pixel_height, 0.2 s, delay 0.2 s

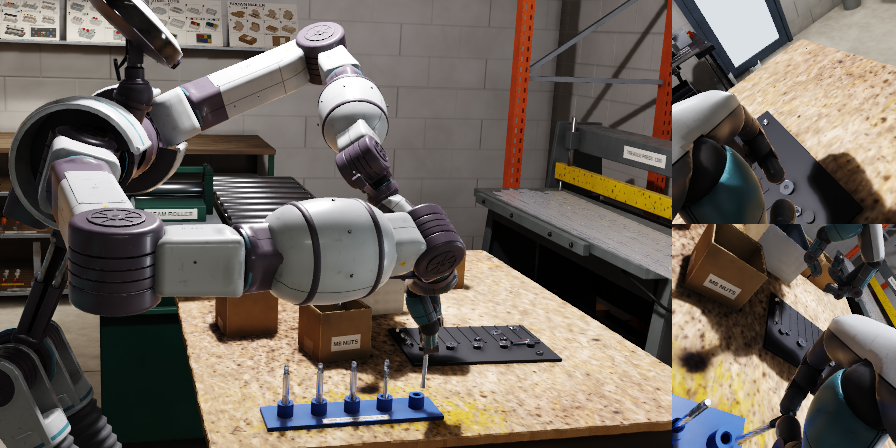R 174 503 1377, 19 98 8, 5 -9 99, 0, tips 24 46 132, 27 68 135, 9 55 78. L 168 470 1651, -4 99 -16, -100 -2 9, 7, tips 24 -39 133, 26 -78 135, 9 -55 93. Base. Camera 615, 1 21 98, 100 -4 0

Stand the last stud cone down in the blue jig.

R429347112t501507497i501493497m500500500 L402307078518468499501m500500500 B500500500
